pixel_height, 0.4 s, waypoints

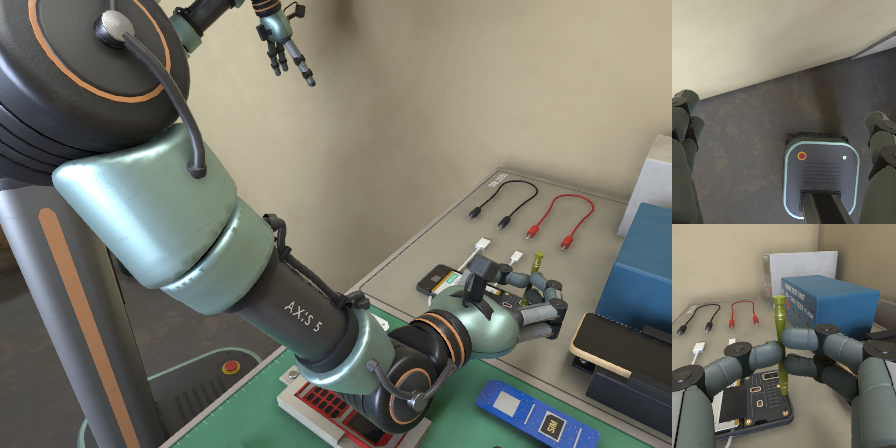R 228 319 407, 80 2 61, 61 -1 -80, 0, tips 0 -10 130, 12 6 131, -12 7 131. L -97 238 1097, 31 93 20, 54 0 -84, 126, tips 0 75 145, 12 -74 147, -12 -74 147. Base. Camera 398, 0 51 86, 100 0 0

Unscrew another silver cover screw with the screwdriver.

R534279084500485501500t500516491i500482485m500481484 L294073161 B500500500
